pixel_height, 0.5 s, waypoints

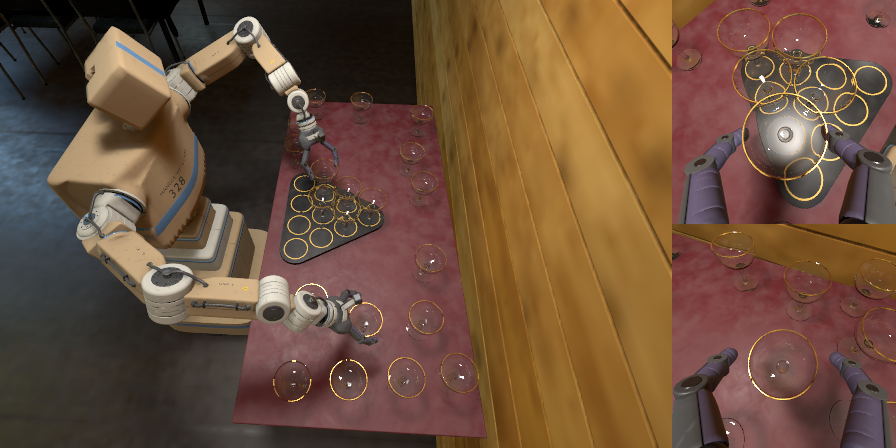R 78 880 287, 64 74 19, 29 0 -96, 108, tips 0 -63 146, 0 62 147. L -39 865 792, 32 85 -42, -80 0 -61, 83, tips 0 51 146, 0 -48 147. Base. Camera 1009, 0 84 55, 100 0 0

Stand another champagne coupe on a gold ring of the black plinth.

R362319103500500500486t500506500i500491500 L323172123500500501485t500486499i500520498 B500500500
